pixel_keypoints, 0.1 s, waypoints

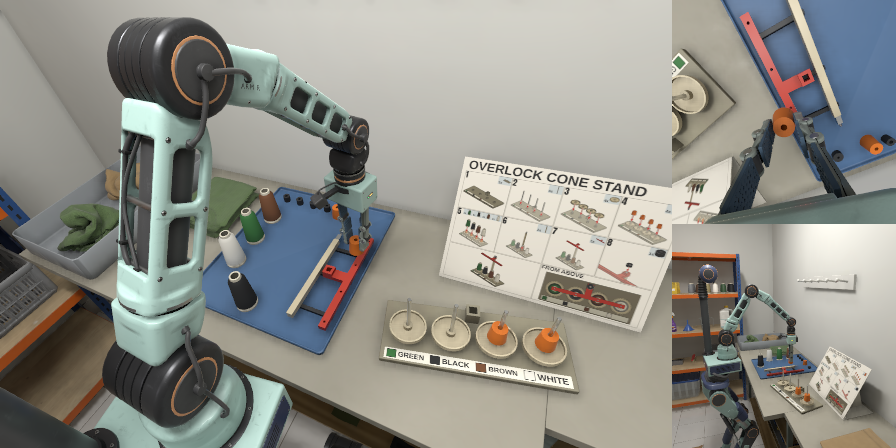R 47 34 861, 10 72 69, -79 -36 50, 32. Base. Camera 757, -11 -72 -68

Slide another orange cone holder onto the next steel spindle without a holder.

R541473425551540433534528432 B500500500
